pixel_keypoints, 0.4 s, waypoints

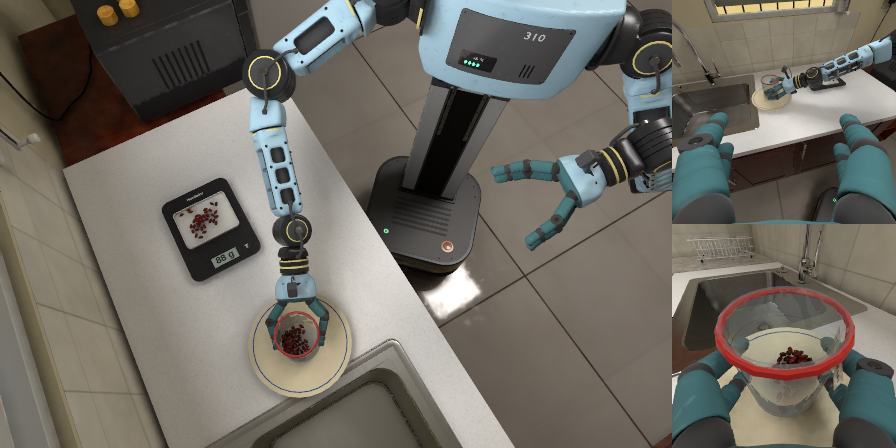R -74 233 915, 7 100 1, -100 7 -2, 70, tips 19 -42 131, 19 44 131, -19 45 131, -19 -44 131. L 306 -30 760, -86 41 32, -27 -88 40, 112, tips 19 66 131, 19 -66 131, -19 -66 131, -19 66 131. Camera 1895, 0 -37 -93

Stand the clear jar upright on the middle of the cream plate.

R459584512482669512445673513t500519498i500471496m500470496r500529496 L751426500
